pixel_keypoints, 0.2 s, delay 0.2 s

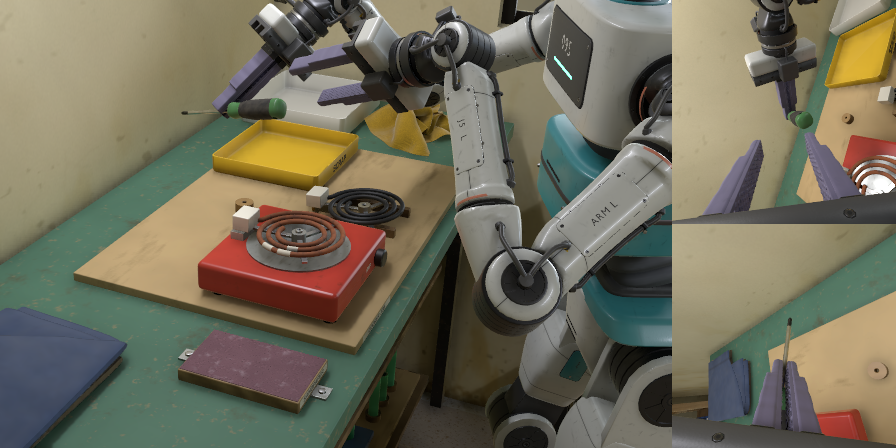R -178 -187 1398, -71 70 5, 47 41 78, 5. L -31 -200 1234, -71 3 70, 59 57 57, 55. Base. Camera 714, 4 -89 -46

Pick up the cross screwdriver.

R446230482387301488395314482 L517274523473318521441266521 B500500500
